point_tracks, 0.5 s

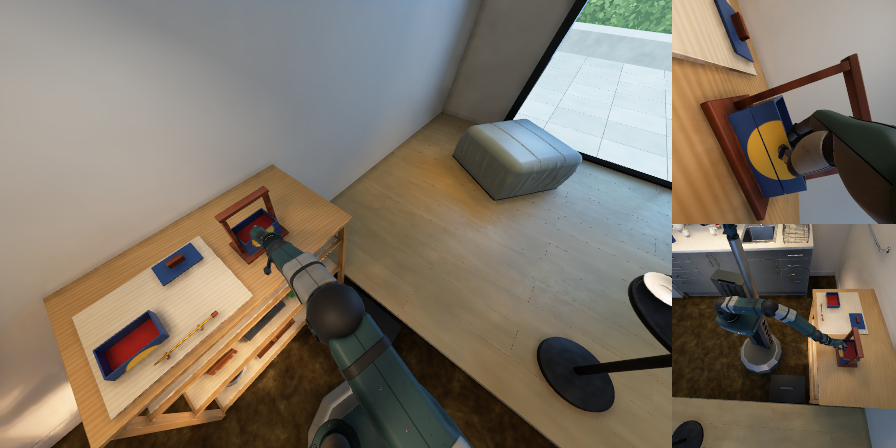R -277 51 892, -2 8 100, -83 -56 3, 0, tips 20 61 114, 21 73 127, 4 71 127. Base. Head 58 52. Camera 815, 0 -61 -79
0: (255.1, 235.0, 0.772)
1: (267.4, 237.2, 0.892)
2: (263.3, 234.4, 0.892)
3: (0.020, 0.061, 0.114)
4: (0.021, 0.073, 0.127)
5: (0.004, 0.071, 0.127)
base: (0.000, 0.000, 0.000)
head: (1.012, 0.909)

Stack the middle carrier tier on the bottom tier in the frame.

0: (255.0, 236.0, 0.772)
1: (267.0, 237.9, 0.891)
2: (262.9, 235.1, 0.891)
3: (0.021, 0.073, 0.105)
4: (0.021, 0.065, 0.126)
5: (0.004, 0.064, 0.125)
base: (0.000, 0.000, -0.001)
head: (1.009, 0.909)
